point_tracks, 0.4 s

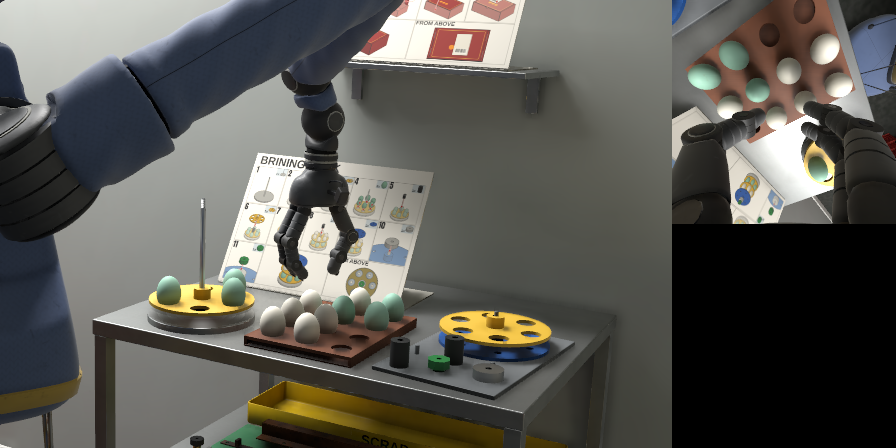R -36 74 1822, -5 98 20, -88 5 -48, 48, tips 0 -36 176, 15 35 178, -15 35 178. Base. Camera 1358, 4 -98 -20
0: (318.2, 198.7, 1.798)
1: (331.7, 262.9, 1.839)
2: (298.1, 265.6, 1.806)
3: (0.000, -0.036, 0.176)
4: (0.015, 0.035, 0.178)
5: (-0.015, 0.035, 0.178)
base: (0.000, 0.000, 0.000)

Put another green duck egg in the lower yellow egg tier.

0: (367.8, 213.4, 1.787)
1: (380.8, 277.5, 1.827)
2: (348.0, 280.7, 1.794)
4: (0.015, 0.034, 0.178)
